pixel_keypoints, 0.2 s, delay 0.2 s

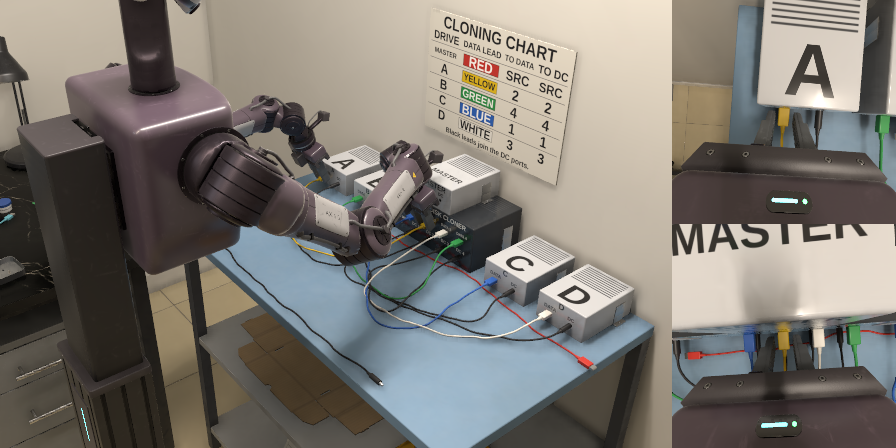R 207 -5 1773, 35 64 68, 60 40 -69, 25. L -39 -133 2080, 35 64 68, 60 41 -69, 25. Base. Camera 995, -1 -86 -52

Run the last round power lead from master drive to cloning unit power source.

R568434484577482484590494483 L462368488485420489474411489 B500500500
